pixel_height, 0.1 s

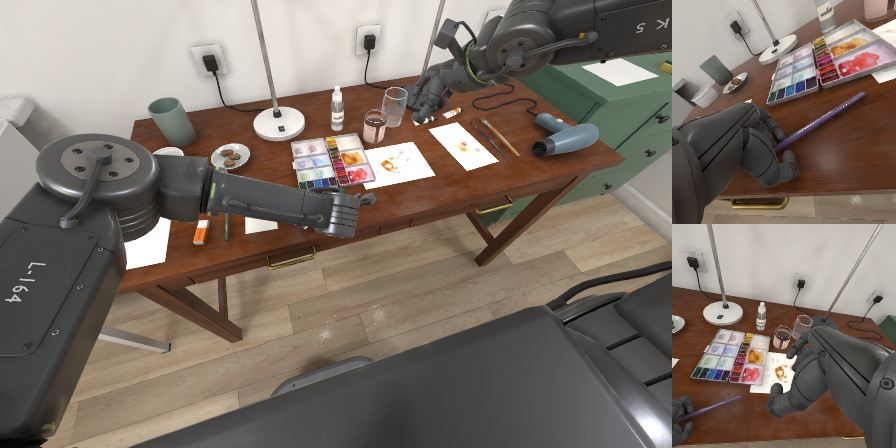R 138 275 436, -44 90 -2, 10 7 99, 25, tips 14 13 91, 13 65 91, 5 37 63, -8 34 55, -18 33 50. L -28 510 365, 12 98 16, 62 5 -78, 9, tips 14 -24 91, 15 -55 92, 5 -37 63, -8 -34 56, -17 -33 50. Camera 510, 0 83 56, 100 0 0

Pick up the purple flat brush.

R410112235t500500500i500500500m500499500r500500500l500500500 L324218000500500500501t500501500i500500500m500500500r500500500l500500499
